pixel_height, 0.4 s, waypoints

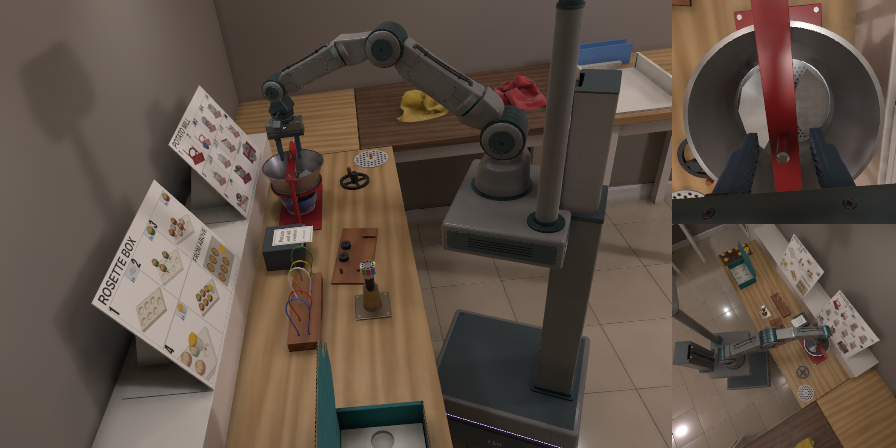R -245 794 1511, 1 100 1, -100 1 -1, 44. Base. Camera 995, -7 58 81, 99 13 0

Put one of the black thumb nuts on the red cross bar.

R288144238 B500500500
